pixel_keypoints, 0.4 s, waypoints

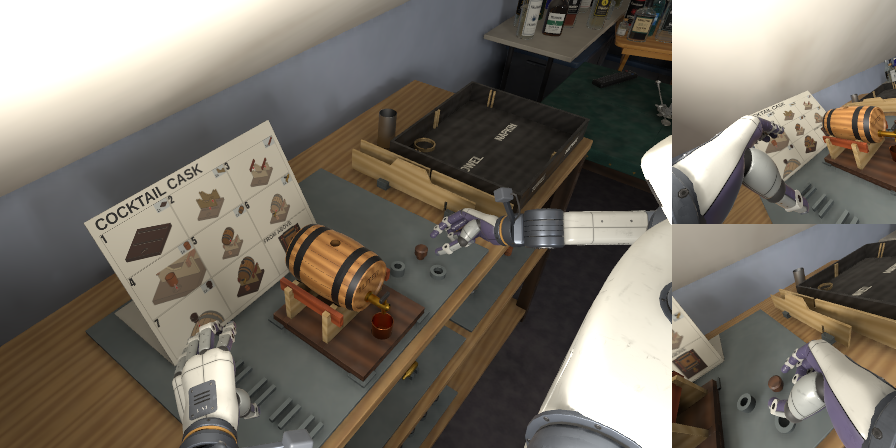R 218 37 1113, -80 51 33, -3 -58 81, 26, tips 15 18 125, 15 75 125, 7 43 74, -10 41 66, -22 40 59. L -132 199 715, 10 13 99, 36 92 -16, 96, tips 15 12 123, 21 -106 124, 4 -106 125, -12 -106 122, -28 -104 102. Camera 1653, 0 -75 -66

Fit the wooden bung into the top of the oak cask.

R653479501605532511602510508t500499500i500500500m500500500r500500500l500500499 L374738500416774500391657499t500500500i500500500m500500500r500500500l500500501
